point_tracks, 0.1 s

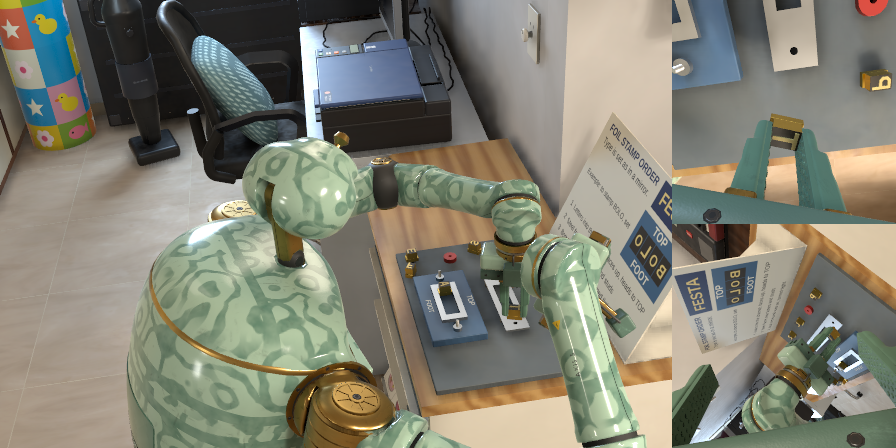R 338 86 1233, 36 15 92, -48 87 5, 110. L 310 146 1549, 10 84 53, 96 6 -27, 20. Camera 1096, -10 -83 -54
0: (568.9, 277.2, 1.123)
1: (603.0, 244.6, 1.230)
2: (556.2, 326.5, 1.236)
10: (514.3, 249.9, 1.486)
11: (525.4, 308.1, 1.544)
12: (502.0, 306.2, 1.555)

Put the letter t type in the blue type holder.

0: (568.8, 277.2, 1.123)
1: (603.1, 244.6, 1.230)
2: (556.2, 326.5, 1.236)
10: (491.4, 238.2, 1.522)
11: (497.0, 294.4, 1.585)
12: (485.6, 294.3, 1.588)
